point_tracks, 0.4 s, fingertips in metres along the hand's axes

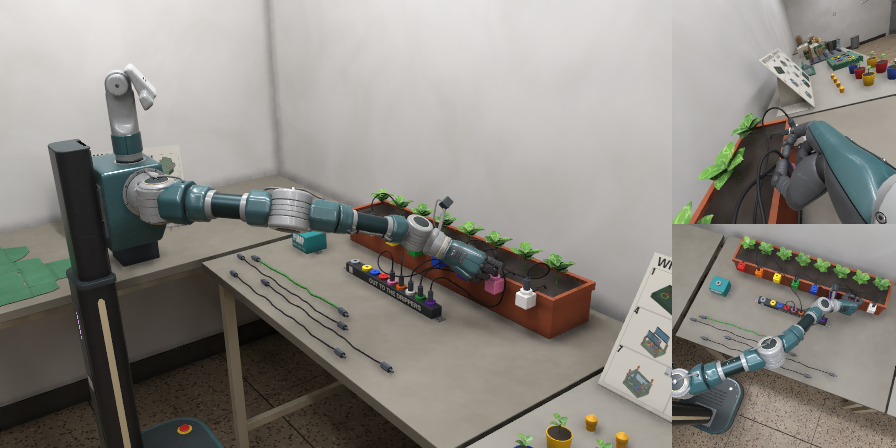R 400 109 1652, 80 35 49, 40 30 -86, 0, tips 23 41 104, 22 57 105, 6 45 63, -10 41 57, -22 41 51. Base. Camera 836, -4 -93 -35
0: (462.4, 251.1, 1.593)
1: (493.9, 265.5, 1.661)
2: (498.8, 268.4, 1.644)
3 thumb: (0.023, 0.041, 0.104)
4 index: (0.022, 0.057, 0.105)
5 middle: (0.006, 0.045, 0.063)
6 ring: (-0.010, 0.041, 0.057)
7 little: (-0.022, 0.041, 0.051)
base: (0.000, 0.000, 0.000)

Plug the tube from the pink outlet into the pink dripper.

0: (463.1, 248.6, 1.589)
1: (494.2, 263.4, 1.658)
2: (499.2, 266.4, 1.640)
3 thumb: (0.018, 0.046, 0.102)
4 index: (0.020, 0.049, 0.103)
6 ring: (-0.011, 0.044, 0.055)
7 little: (-0.021, 0.041, 0.051)
base: (0.000, 0.000, 0.001)
